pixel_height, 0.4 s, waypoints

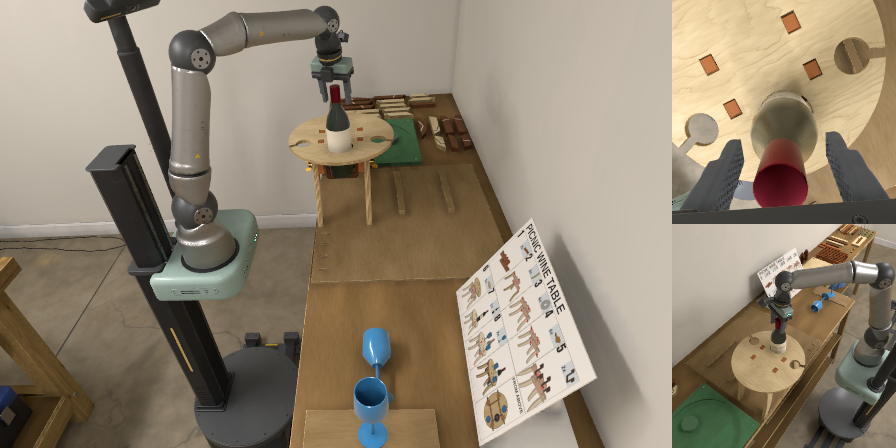R -38 514 1247, 6 99 15, 92 0 -39, 62. Base. Camera 929, -5 62 78, 100 8 0

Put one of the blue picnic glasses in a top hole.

R332079473500500500530 B500500500
